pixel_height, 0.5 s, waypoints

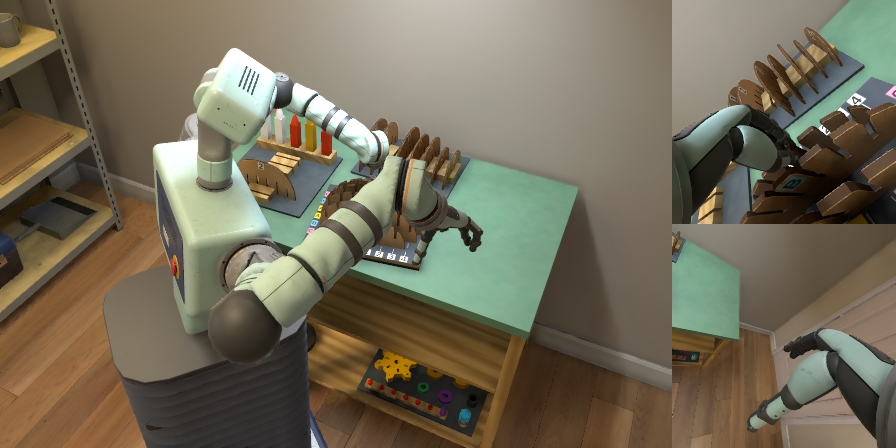R 174 717 733, 0 100 0, 92 0 40, 81, tips 13 -10 103, 18 89 104, 3 90 105. L 125 1088 1392, -2 100 -2, -28 -3 -96, 1, tips 12 -34 104, 17 -47 104, 4 -47 105. Base. Camera 1190, 0 67 74, 100 0 0

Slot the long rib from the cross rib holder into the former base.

R444250473 L379183094495500499500t502487495i500506498m499501501 B500500500
